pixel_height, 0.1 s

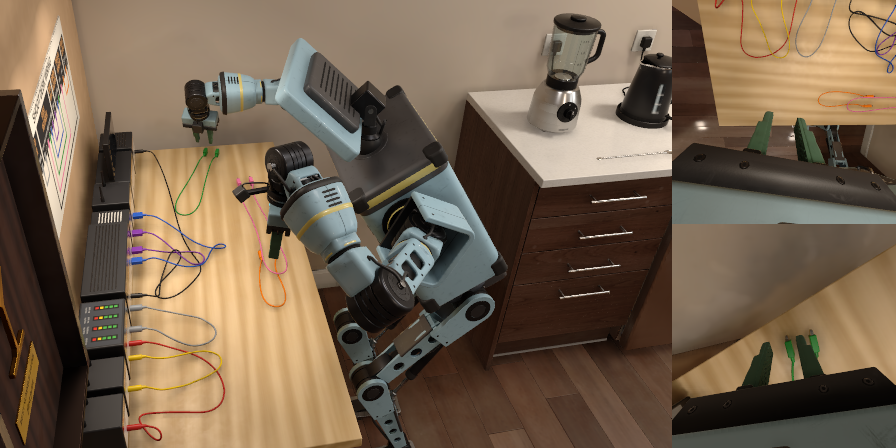R -393 1127 1984, 0 94 34, 100 3 -9, 34. L -86 864 1084, -14 99 0, 0 0 100, 31. Base. Camera 1184, 3 59 80, 100 -5 0

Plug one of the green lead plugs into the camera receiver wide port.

R206142047501502516488 L274245320 B500500500
